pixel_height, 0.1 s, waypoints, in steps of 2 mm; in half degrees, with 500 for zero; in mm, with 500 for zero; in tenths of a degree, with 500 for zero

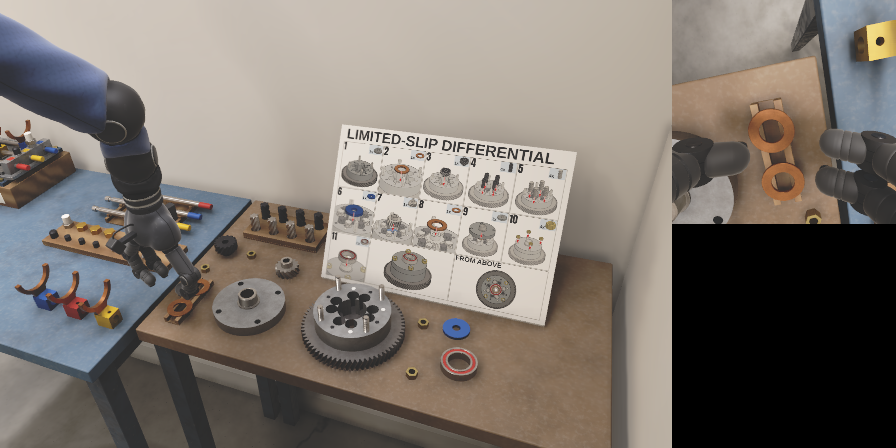R -341 663 780, 0 100 0, -80 0 60, 48, tips 0 -36 159, 15 34 160, -15 35 160. Base. Camera 1524, -3 57 82, 100 6 0

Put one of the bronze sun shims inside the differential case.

R178304410500500500501t500500500i500500500m500500500
